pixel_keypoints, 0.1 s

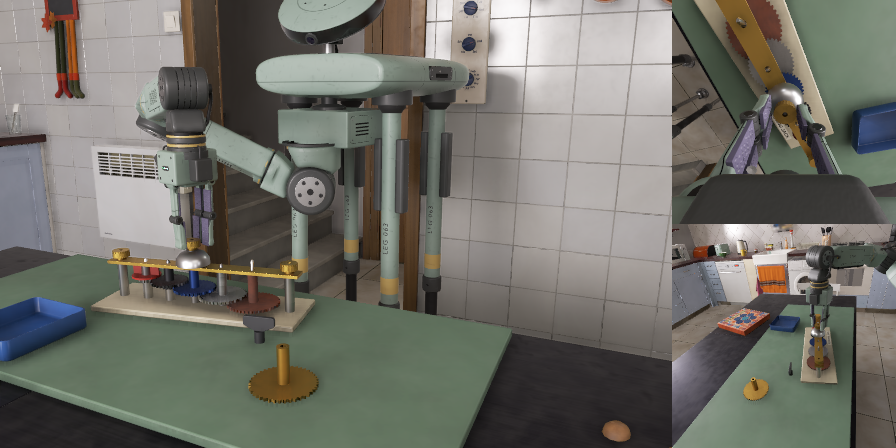R -246 20 985, 0 97 23, -67 17 -73, 32. Base. Camera 395, 0 -97 -24

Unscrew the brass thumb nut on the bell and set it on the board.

R352412500363512502350521498 B500500500
